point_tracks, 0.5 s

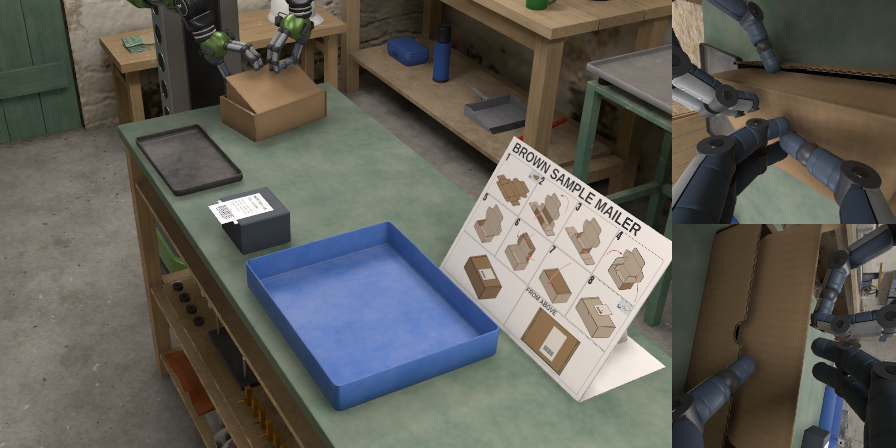R -222 -393 2299, 80 60 0, 47 -62 -63, 48, tips 0 -34 145, 12 31 146, -12 31 146. L -154 -408 2290, -46 89 7, 64 28 71, 0, tips 0 5 143, 12 -4 146, -12 -3 146. Base. Camera 1878, 0 -84 -54
0: (213.2, 45.0, 2.299)
1: (244.8, 81.9, 2.320)
2: (255.3, 63.1, 2.277)
3: (0.000, -0.034, 0.145)
4: (0.012, 0.031, 0.146)
5: (-0.012, 0.031, 0.146)
10: (296.7, 24.7, 2.282)
11: (278.4, 67.8, 2.297)
12: (273.1, 64.7, 2.283)
13: (0.000, 0.005, 0.143)
14: (0.012, -0.004, 0.146)
15: (-0.012, -0.003, 0.146)
base: (0.000, 0.000, 0.000)

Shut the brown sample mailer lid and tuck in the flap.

0: (210.4, 43.6, 2.304)
1: (242.2, 79.9, 2.323)
2: (252.1, 61.9, 2.283)
3: (0.000, -0.030, 0.145)
4: (0.012, 0.030, 0.146)
5: (-0.012, 0.032, 0.146)
10: (295.6, 25.7, 2.287)
11: (277.4, 68.8, 2.302)
12: (272.1, 65.7, 2.288)
13: (0.000, 0.005, 0.144)
14: (0.012, -0.003, 0.146)
15: (-0.012, -0.002, 0.146)
